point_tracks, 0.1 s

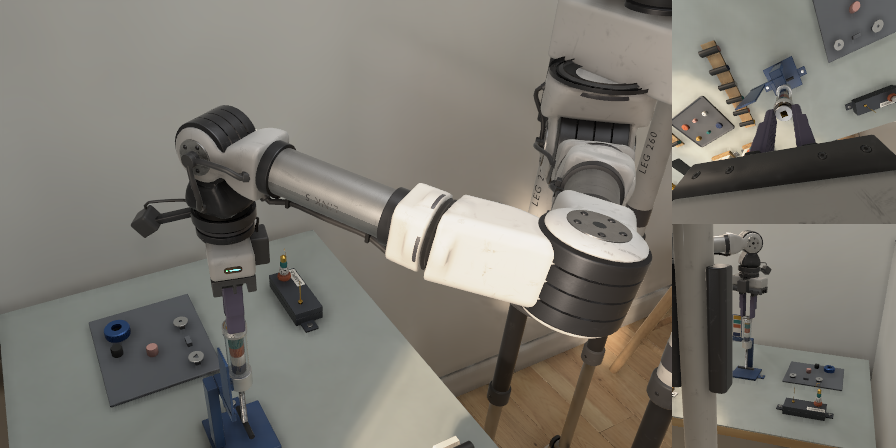R -122 108 758, -1 84 54, -26 -53 81, 23. Base. Camera 724, 0 -84 -55
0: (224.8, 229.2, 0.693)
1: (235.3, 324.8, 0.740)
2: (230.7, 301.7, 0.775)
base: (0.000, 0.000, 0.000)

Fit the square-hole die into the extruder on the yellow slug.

0: (224.0, 232.0, 0.694)
1: (234.2, 325.7, 0.744)
2: (230.2, 305.6, 0.774)
